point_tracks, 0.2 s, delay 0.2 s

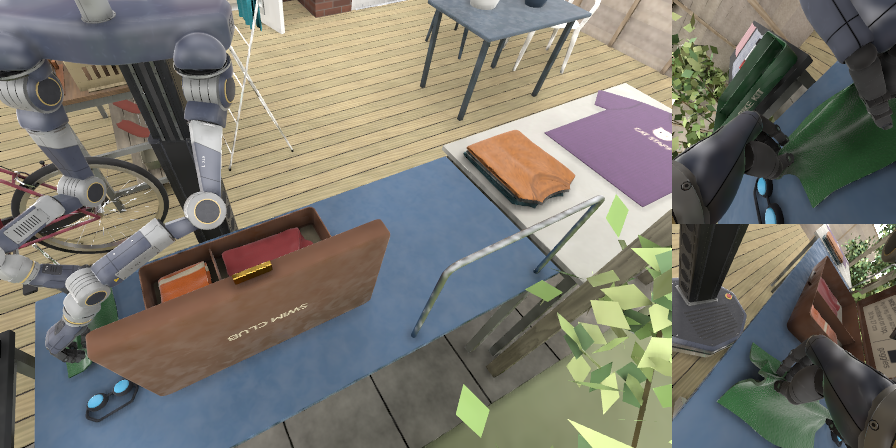R -721 194 1011, -1 74 67, 90 -28 33, 1, tips 14 36 125, 19 55 125, 2 49 126, -12 47 122, -28 86 110. L -652 315 922, 4 71 70, 91 -32 28, 0, tips 16 -40 124, 22 -55 125, 3 -49 126, -13 -47 122, -27 -49 109. Base. Camera 1806, 2 -61 -79
0: (57.8, 263.4, 0.931)
1: (74.9, 293.2, 1.007)
2: (83.5, 290.6, 1.014)
3: (0.014, 0.036, 0.125)
4: (0.019, 0.055, 0.125)
5: (0.002, 0.049, 0.126)
6: (-0.012, 0.047, 0.122)
7: (-0.028, 0.086, 0.110)
10: (53.7, 321.5, 0.837)
11: (85.4, 344.1, 0.925)
12: (76.8, 347.3, 0.919)
13: (0.016, -0.040, 0.124)
14: (0.022, -0.055, 0.125)
15: (0.003, -0.049, 0.126)
16: (-0.013, -0.047, 0.122)
17: (-0.027, -0.049, 0.109)
base: (0.000, 0.000, 0.000)

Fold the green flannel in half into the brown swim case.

0: (53.1, 255.2, 0.901)
1: (68.7, 287.9, 0.974)
2: (77.2, 285.5, 0.981)
3: (0.021, 0.079, 0.100)
4: (0.020, 0.035, 0.115)
5: (0.005, 0.035, 0.118)
6: (-0.013, 0.047, 0.122)
7: (-0.028, 0.087, 0.110)
10: (45.2, 316.2, 0.804)
11: (79.1, 340.0, 0.891)
12: (70.0, 343.4, 0.885)
13: (0.021, -0.080, 0.100)
14: (0.020, -0.035, 0.115)
15: (0.006, -0.035, 0.118)
17: (-0.028, -0.050, 0.109)
